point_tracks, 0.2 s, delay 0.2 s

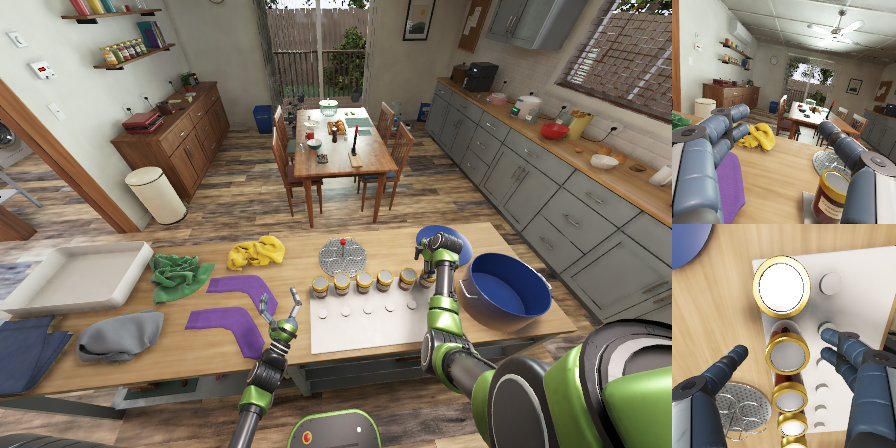R 363 183 959, 0 72 70, 11 69 -71, 80, tips 0 -49 145, 12 48 147, -12 49 147. L -195 244 770, -26 -80 55, 96 -25 9, 76, tips 0 47 145, 12 -46 147, -12 -47 147. Base. Camera 1834, 0 -70 -71
0: (427.9, 247.7, 0.876)
1: (415.5, 256.3, 0.995)
2: (424.4, 275.7, 0.923)
3: (0.000, -0.049, 0.145)
4: (0.012, 0.048, 0.147)
5: (-0.012, 0.049, 0.147)
10: (282.7, 330.9, 0.704)
11: (292.0, 290.0, 0.774)
12: (264.3, 297.8, 0.766)
13: (0.000, 0.047, 0.145)
14: (0.012, -0.046, 0.147)
15: (-0.012, -0.047, 0.147)
base: (0.000, 0.000, 0.000)

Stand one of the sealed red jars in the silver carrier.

0: (440.0, 249.2, 0.888)
1: (427.1, 257.1, 1.009)
2: (434.7, 276.6, 0.938)
4: (0.012, 0.049, 0.147)
5: (-0.012, 0.048, 0.147)
10: (282.9, 330.7, 0.704)
11: (292.2, 289.9, 0.774)
12: (264.5, 297.6, 0.766)
13: (0.000, 0.048, 0.145)
15: (-0.012, -0.046, 0.147)
